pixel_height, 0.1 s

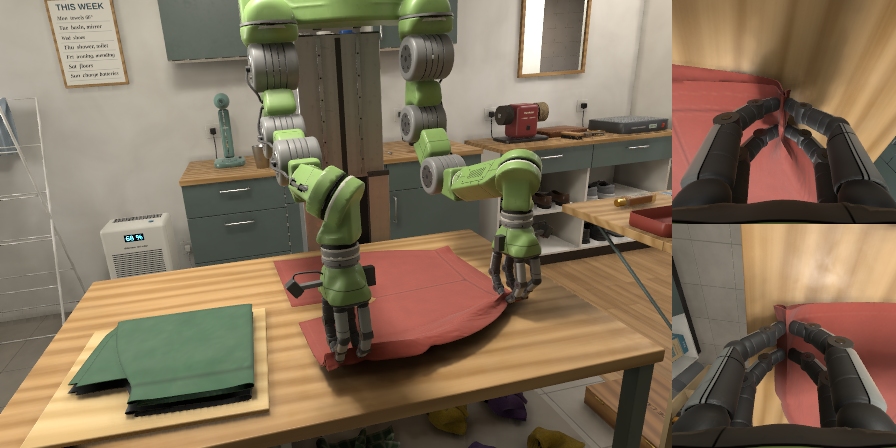R -7 421 630, 2 100 -8, -33 9 94, 0, tips 18 -4 148, 18 12 147, -18 10 148, -18 -6 148. L 341 452 844, 1 100 -4, 37 -4 -93, 1, tips 18 6 146, 18 -11 146, -18 -9 146, -18 7 147. Base. Camera 488, -2 31 95, 100 7 0

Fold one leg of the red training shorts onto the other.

R346333092496500499499t500526484i500463478m500464477r500535476 L512288046498500499499t501478487i500532482m500534479r500465477 B500500500
